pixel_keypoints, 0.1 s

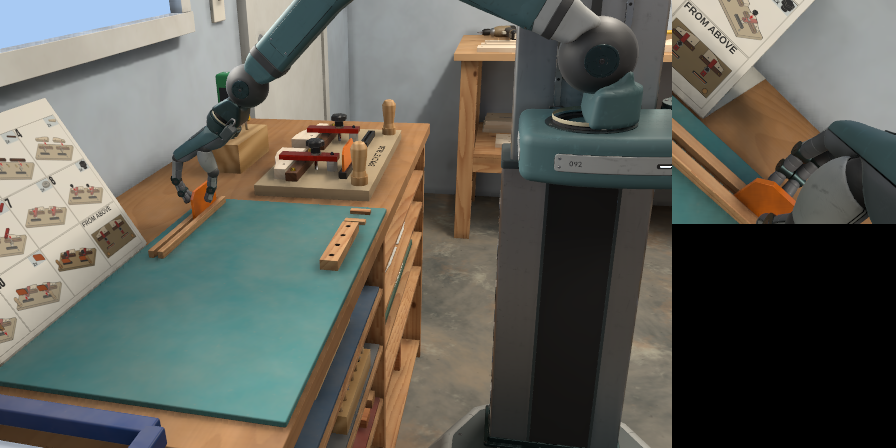R -263 -55 1242, 3 92 39, -97 -6 23, 24, tips 15 27 124, 24 66 126, 7 66 125. Base. Camera 1284, -3 -92 -39

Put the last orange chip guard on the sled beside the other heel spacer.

R355365497375457497351456498t500500500 B500500500
